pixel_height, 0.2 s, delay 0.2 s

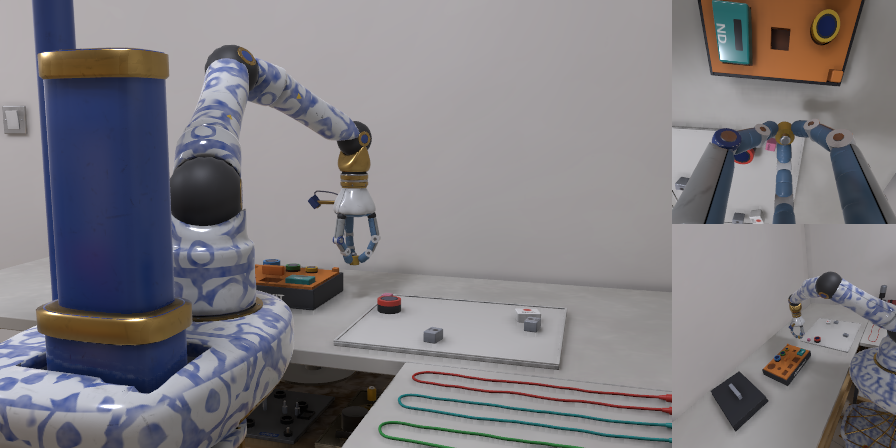R 38 301 1513, 0 100 -1, 72 1 69, 18, tips 0 -16 147, 15 9 147, -14 8 146. Base. Camera 401, 0 15 99, 100 1 0

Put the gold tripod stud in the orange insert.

R311249109500496500485t500505498i494495497m505498498 B500500500
